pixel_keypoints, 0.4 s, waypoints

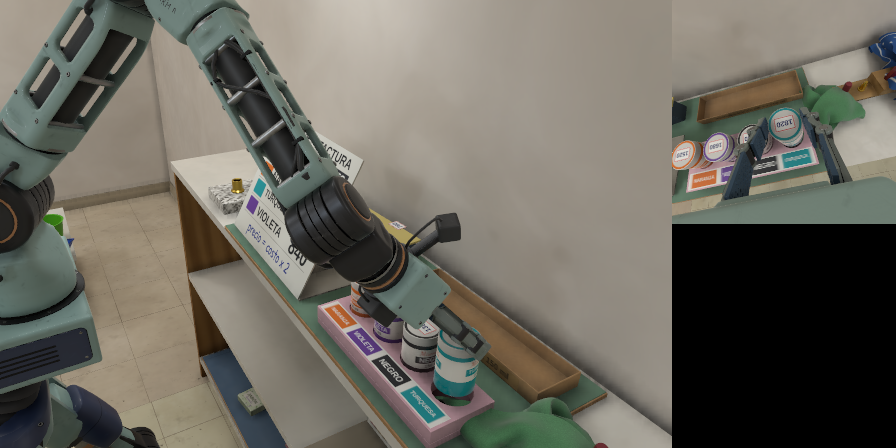R 159 139 710, 59 51 63, 49 40 -78, 56. Base. Camera 597, 1 -89 -46

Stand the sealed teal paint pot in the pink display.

R572618513602654507635697517 B500500500
